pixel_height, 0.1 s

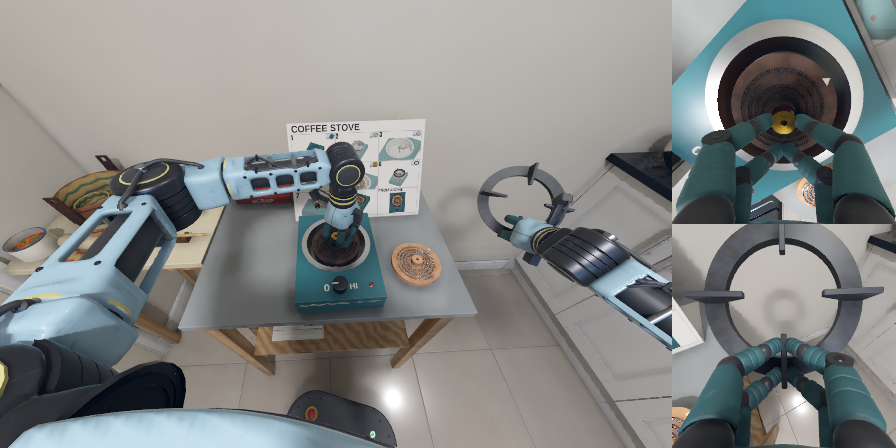R 437 410 353, 32 58 75, 92 0 -39, 0, tips 19 -7 131, 19 7 130, -19 8 130, -19 -7 130. L 14 461 362, 0 100 -1, 57 0 82, 19, tips 18 17 131, 19 -18 131, -19 -6 131, -19 5 131. Base. Head 14 48. Camera 559, 0 74 67, 100 0 0

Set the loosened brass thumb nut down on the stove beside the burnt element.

R517227150501500500501t500529481i500456453m500457459r500543460 L342234099500425500485t500492497i500512495m500513493r500487493
